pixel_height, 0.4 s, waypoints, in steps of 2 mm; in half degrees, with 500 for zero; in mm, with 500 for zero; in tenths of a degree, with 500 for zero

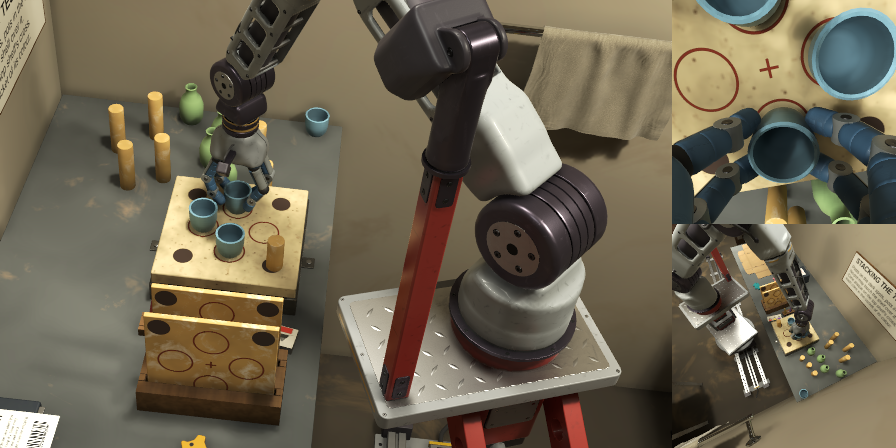R -58 1194 1254, -1 100 0, -97 -1 24, 31, tips 19 -24 147, 18 23 147, -18 23 147, -18 -23 146. Base. Camera 2054, 7 70 71, 100 -9 0

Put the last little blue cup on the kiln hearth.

R237191431500500500514t499493500i500507500m500507500r500494500 B500500500
